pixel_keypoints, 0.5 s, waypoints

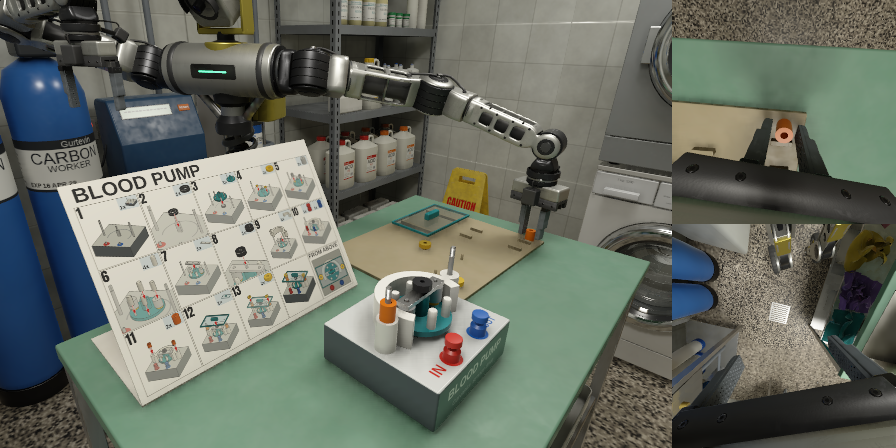R -507 -256 890, -1 92 40, 96 13 -26, 110. L 464 18 1000, -1 92 40, 59 33 -74, 31. Base. Camera 440, 1 -92 -40

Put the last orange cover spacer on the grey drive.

R249226499 L703441502697514513689509490 B500500500
